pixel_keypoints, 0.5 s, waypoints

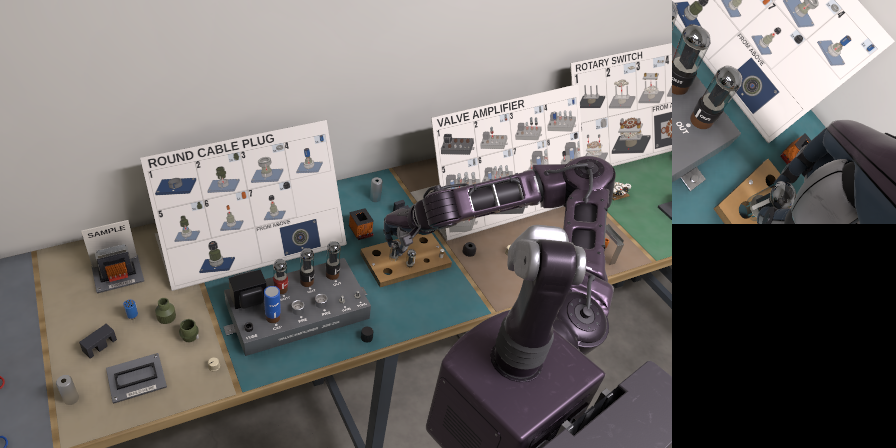R 125 48 1432, -4 72 69, -59 -58 57, 8, tips 13 25 104, 13 53 105, 5 38 53, -9 35 47, -18 35 43. Base. Camera 1162, 4 -72 -69

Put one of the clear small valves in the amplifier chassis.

R470518448473583455465577448t501511497i502489497m500500500r500500500l500500500 B500500500
